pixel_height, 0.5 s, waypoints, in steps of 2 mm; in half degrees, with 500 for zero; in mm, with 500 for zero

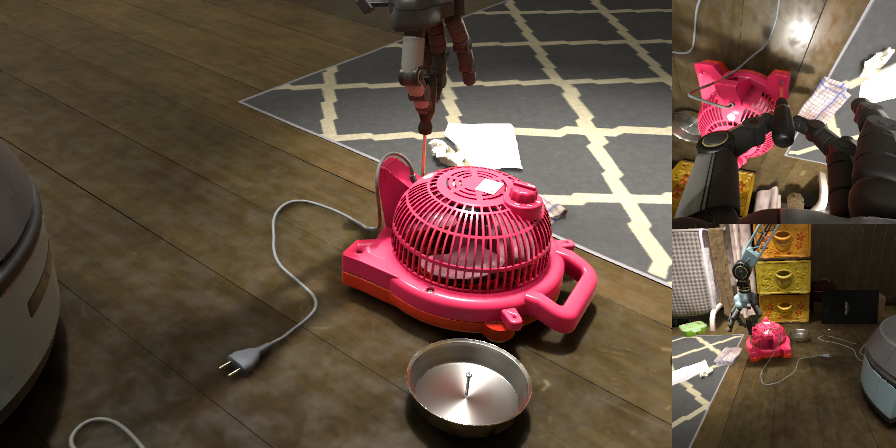R 146 466 1118, 13 99 -7, 46 1 89, 19, tips 0 -24 175, 30 96 176, 0 18 177, -30 96 176. Camera 707, 1 53 85, 100 -1 0

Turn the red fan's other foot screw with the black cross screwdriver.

R428094118497482497485t500514494i500500500m500479492r500500500
